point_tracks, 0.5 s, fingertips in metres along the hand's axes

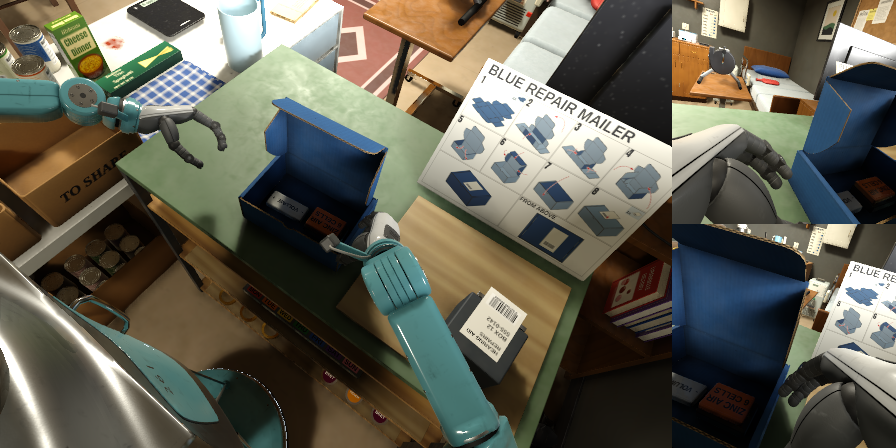R 33 32 677, -45 23 86, 55 -69 47, 66, tips 15 6 124, 21 88 125, 4 87 125. L -254 -143 749, 61 73 31, -58 68 -45, 47, tips 15 -16 124, 21 -78 125, 4 -78 125. Base. Camera 720, 9 -50 -86
0: (391.9, 226.3, 0.574)
1: (340.2, 258.3, 0.657)
2: (365.5, 224.5, 0.698)
3 thumb: (0.015, 0.006, 0.124)
4 index: (0.021, 0.088, 0.125)
5 middle: (0.004, 0.087, 0.125)
10: (163.1, 102.1, 0.712)
11: (195.7, 161.8, 0.734)
12: (220.2, 142.0, 0.764)
13 thumb: (0.015, -0.016, 0.124)
14 index: (0.021, -0.078, 0.125)
15 middle: (0.004, -0.078, 0.125)
base: (0.000, 0.000, 0.000)

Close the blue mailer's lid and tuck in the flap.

0: (401.6, 210.8, 0.601)
1: (347.4, 240.1, 0.682)
2: (372.2, 209.1, 0.723)
3 thumb: (0.015, 0.007, 0.124)
10: (163.1, 102.1, 0.712)
11: (195.6, 161.8, 0.734)
12: (220.2, 142.0, 0.764)
